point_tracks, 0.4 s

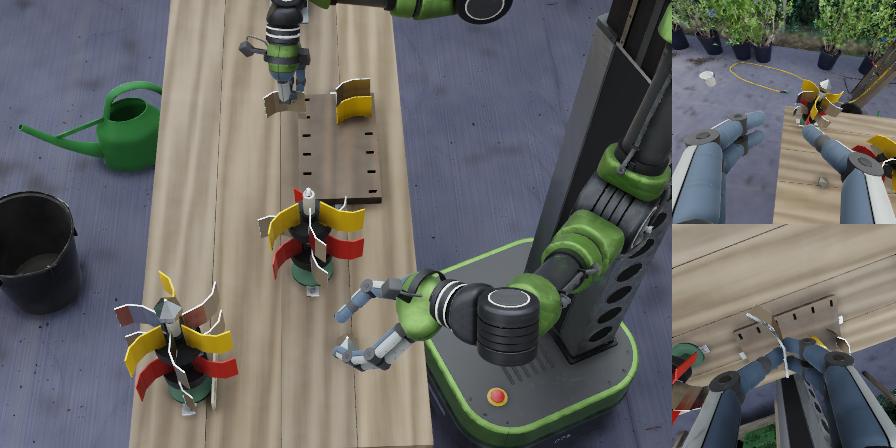R -82 -248 1800, 9 47 88, 20 -87 45, 0, tips 0 -7 144, 12 6 146, -12 7 146. L 15 146 1260, -82 37 43, -7 -82 57, 40, tips 0 29 145, 12 -28 147, -12 -28 147. Base. Camera 1543, -1 -57 -82
0: (282.9, 52.4, 1.694)
1: (290.6, 96.5, 1.795)
2: (292.9, 88.0, 1.804)
3: (0.000, -0.007, 0.144)
4: (0.012, 0.006, 0.146)
5: (-0.012, 0.007, 0.146)
10: (424.2, 302.7, 1.208)
11: (344.4, 313.3, 1.277)
12: (348.0, 353.3, 1.243)
13: (0.000, 0.029, 0.145)
14: (0.012, -0.028, 0.147)
15: (-0.012, -0.028, 0.147)
base: (0.000, 0.000, 0.000)

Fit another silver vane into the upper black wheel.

0: (280.4, 80.9, 1.611)
1: (288.3, 125.9, 1.711)
2: (291.9, 116.8, 1.720)
3: (0.000, 0.017, 0.129)
4: (0.012, -0.015, 0.135)
5: (-0.012, -0.014, 0.135)
10: (424.2, 302.7, 1.208)
11: (344.4, 313.3, 1.277)
12: (348.0, 353.1, 1.243)
13: (0.000, 0.028, 0.145)
